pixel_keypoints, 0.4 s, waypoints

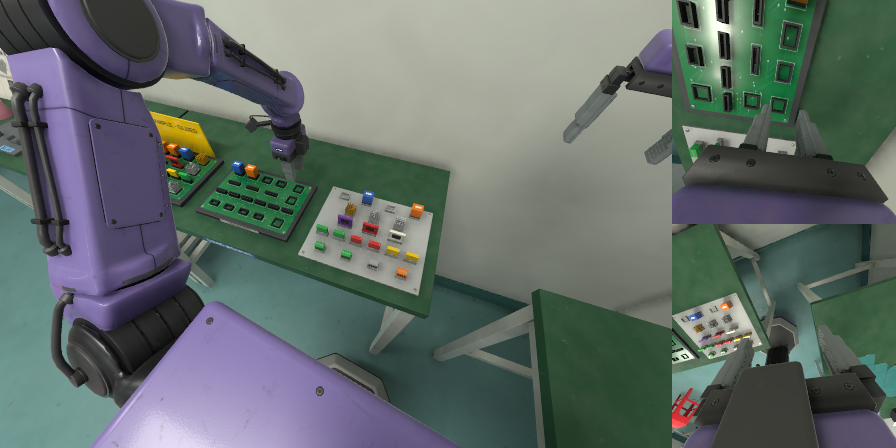R 405 -120 356, 0 58 82, 89 37 -27, 94. L -115 -146 678, -1 58 82, 35 -76 54, 36. Camera 542, 0 -58 -82

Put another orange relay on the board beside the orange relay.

R869231499730359500823393500 L516382452517429460510450458
